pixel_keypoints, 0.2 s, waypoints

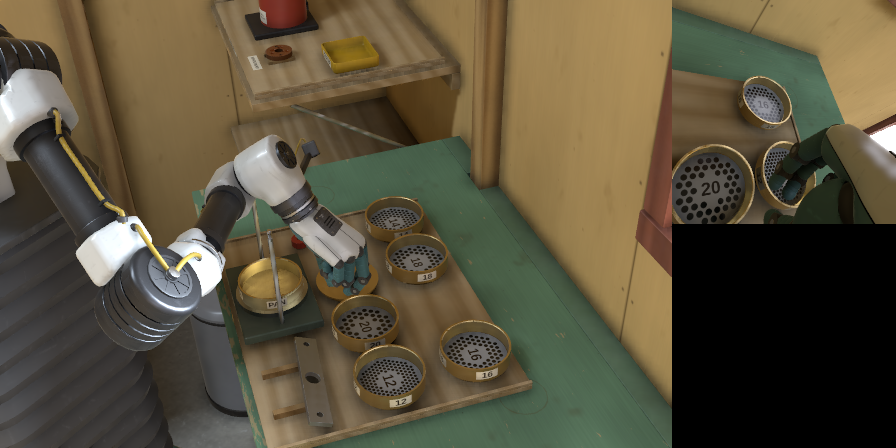R 8 88 1340, 2 80 60, 91 23 -34, 15, tips 15 32 124, 24 62 125, 6 62 125, -10 40 66, -22 39 59. Base. Camera 1820, -7 -80 -60

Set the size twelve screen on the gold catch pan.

R512511487505599489523610487t500500500i500499500m500499500r500500500l500500500 B500500500
